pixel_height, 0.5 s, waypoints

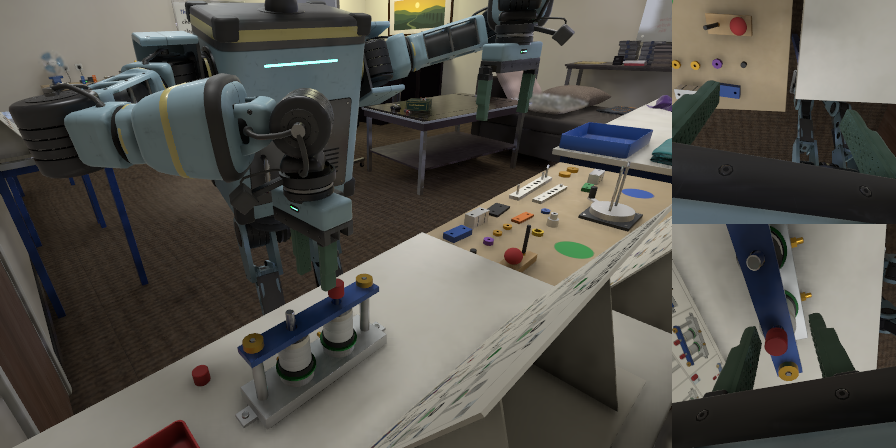R -41 298 450, 0 100 0, -66 0 76, 45. L 326 149 781, 0 100 0, -86 0 -51, 110. Base. Camera 462, -2 45 90, 100 4 0

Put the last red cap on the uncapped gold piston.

R233312115500500500500 L502109312 B500500500
